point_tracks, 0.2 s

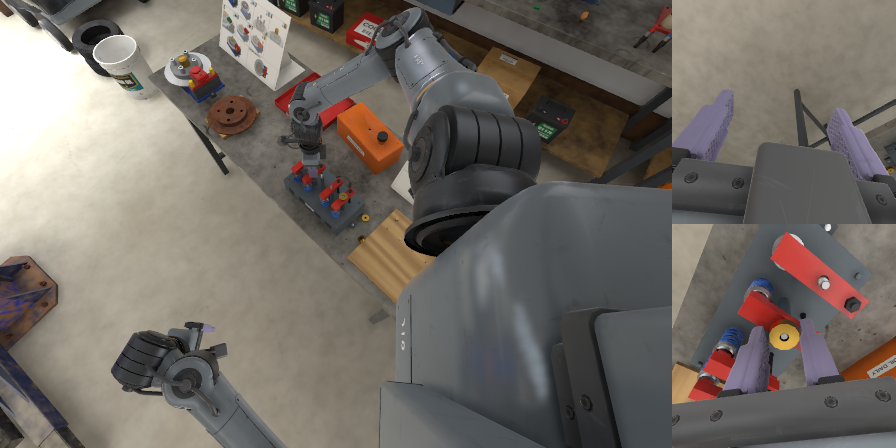R -75 -186 993, 0 37 93, -1 -93 37, 32. L -301 291 657, 0 38 93, 9 -92 37, 94. Base. Head -85 68. Camera 1020, 0 -38 -93
0: (309.8, 146.3, 0.881)
1: (312.7, 174.7, 0.983)
2: (313.0, 161.5, 1.002)
10: (173.1, 355.1, 0.546)
11: (206.9, 326.0, 0.678)
12: (193.7, 381.5, 0.635)
base: (0.000, 0.000, 0.000)
head: (-1.484, 1.186)

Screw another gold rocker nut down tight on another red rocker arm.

0: (309.8, 146.3, 0.881)
1: (312.7, 170.6, 0.989)
2: (312.9, 165.5, 0.997)
